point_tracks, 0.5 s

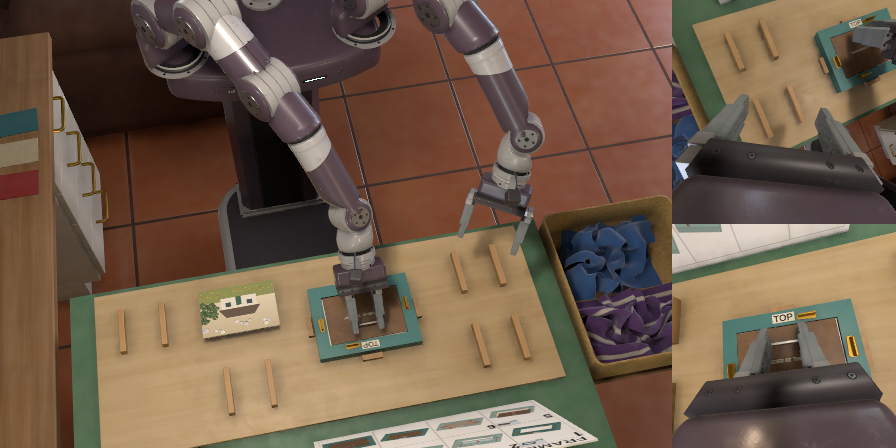R 60 191 1580, 15 94 30, -98 18 -8, 39. L 294 28 1582, -21 86 46, -93 -32 17, 94. Base. Camera 1509, -1 -51 -86
0: (357.4, 264.4, 1.543)
1: (381.2, 319.1, 1.582)
2: (351.4, 325.0, 1.577)
10: (506.6, 182.2, 1.526)
11: (459.4, 228.0, 1.591)
12: (516.5, 246.9, 1.572)
base: (0.000, 0.000, 0.000)

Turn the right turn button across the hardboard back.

0: (357.2, 264.0, 1.542)
1: (385.4, 317.9, 1.581)
2: (346.9, 325.6, 1.575)
10: (506.4, 182.1, 1.526)
11: (459.3, 228.0, 1.591)
12: (516.4, 246.8, 1.572)
base: (0.000, 0.000, -0.001)
